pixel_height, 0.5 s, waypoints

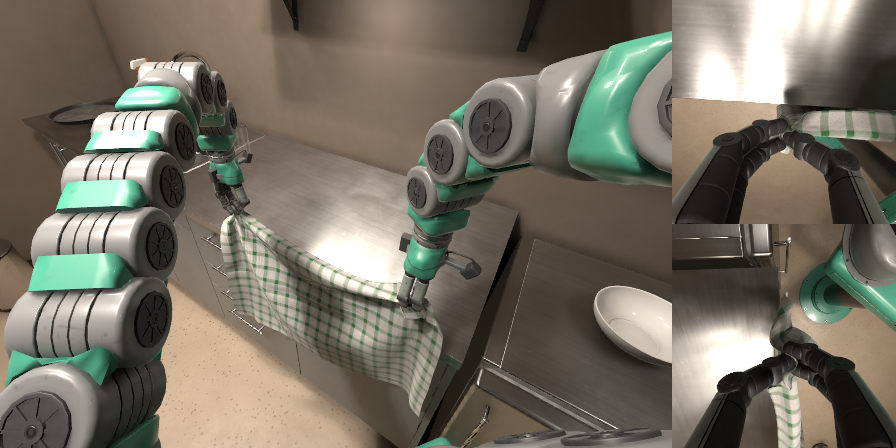R 150 462 358, 0 100 0, -55 0 -84, 0, tips 0 2 142, 12 7 147, -12 13 143. L -260 463 641, -1 100 4, 82 3 -57, 0, tips 0 7 144, 12 -4 144, -12 -4 146. Camera 593, 0 63 78, 100 0 0

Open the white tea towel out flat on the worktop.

R427287054501500500500t500531474i500467479m500478489 L267213053518500497500t500464472i500525484m500532479
